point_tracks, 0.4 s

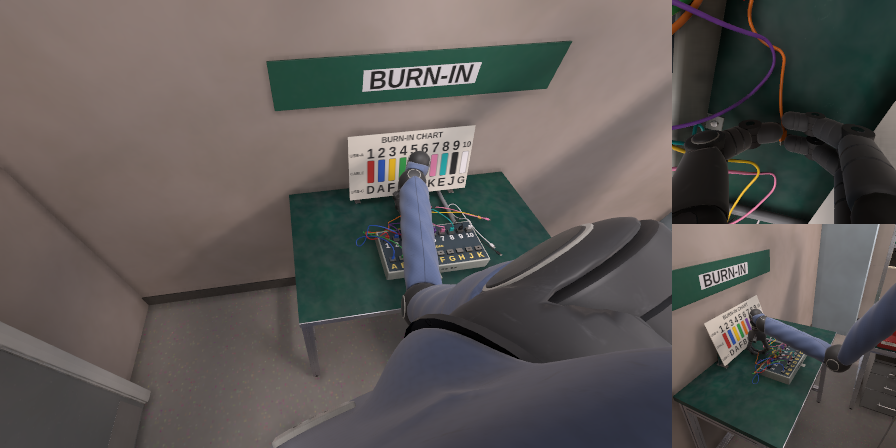R 284 -44 1251, 0 64 77, -44 -69 57, 0, tips 0 -13 157, 15 7 160, -15 11 160. Base. Head -35 50. Camera 954, 0 -64 -77
0: (410.0, 191.2, 1.159)
1: (405.8, 213.9, 1.246)
2: (403.1, 210.6, 1.257)
3: (0.000, -0.013, 0.157)
4: (0.015, 0.007, 0.160)
5: (-0.015, 0.011, 0.160)
base: (0.000, 0.000, 0.000)
head: (-0.610, 0.874)

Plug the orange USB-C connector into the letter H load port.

0: (410.4, 188.6, 1.149)
1: (406.2, 211.7, 1.235)
2: (403.4, 208.4, 1.247)
3: (0.000, -0.012, 0.157)
4: (0.015, 0.004, 0.159)
5: (-0.015, 0.009, 0.159)
head: (-0.607, 0.873)
